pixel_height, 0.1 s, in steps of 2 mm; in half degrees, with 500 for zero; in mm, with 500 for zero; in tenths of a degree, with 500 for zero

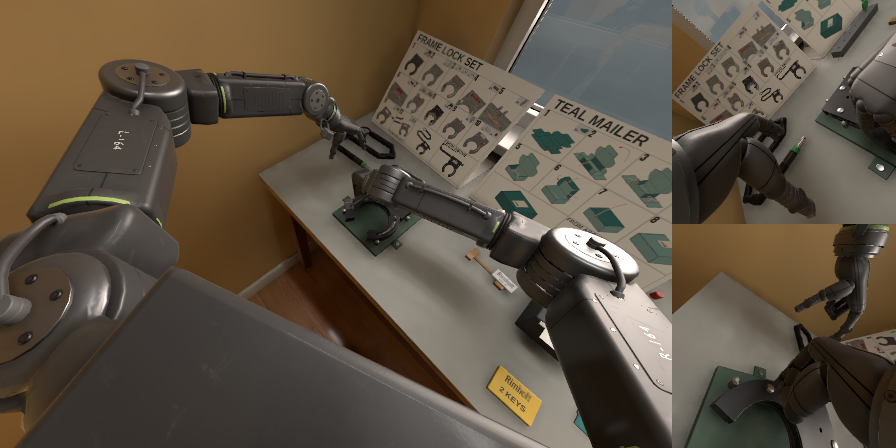R 59 529 427, -3 99 11, -27 -12 95, 0, tips 18 37 68, 15 39 104, 5 37 63, -8 34 56, -19 33 50. L 33 475 548, 0 100 0, -90 0 -44, 81, tips 13 11 103, 20 -89 104, 6 -90 105, -9 -33 55, -18 -33 50. Base. Camera 1367, 0 84 54, 100 0 0

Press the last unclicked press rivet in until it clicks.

R357198414t500500500i500501501m500500500r500500500l500499500 L347150446t499500500i500500500m500500499r500500500l500500500 B500500500
